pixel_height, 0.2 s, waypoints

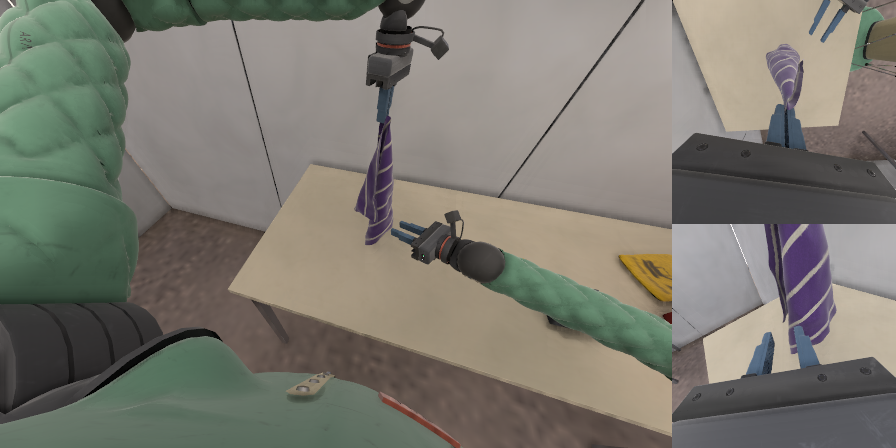R 177 486 402, -65 30 70, 74 0 68, 29. L 108 229 532, 0 100 0, -56 0 -83, 2. Base. Head 17 49. Camera 711, 0 76 66, 100 0 0

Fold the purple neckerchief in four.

R390224218504505503500 L382114482500500500501 B500500500 E499500
